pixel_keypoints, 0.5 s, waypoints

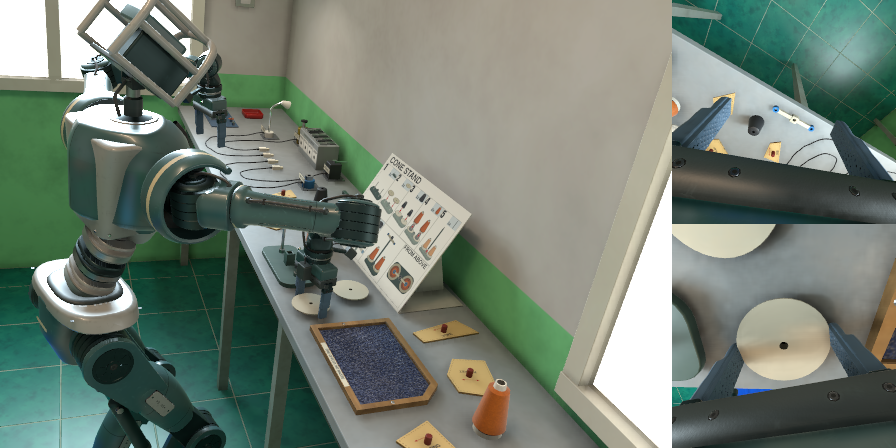R -61 190 1601, -14 90 41, 57 41 -71, 90. L -359 -250 1894, -7 88 46, -63 -40 66, 110. Base. Camera 861, 13 -90 -42

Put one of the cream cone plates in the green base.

R485510495465563491492591499 B500500500
